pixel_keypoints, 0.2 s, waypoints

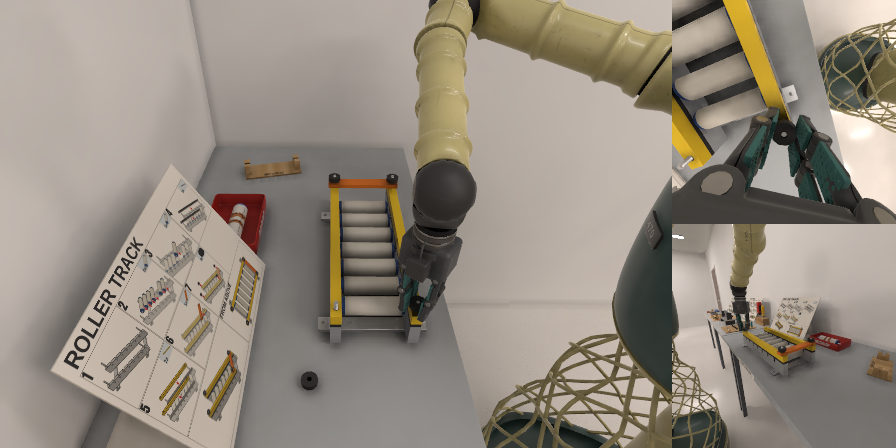R 144 134 723, -3 78 63, 81 39 -44, 24. Base. Camera 665, 2 -77 -63

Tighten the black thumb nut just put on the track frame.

R592537499579606497582619502 B500500500
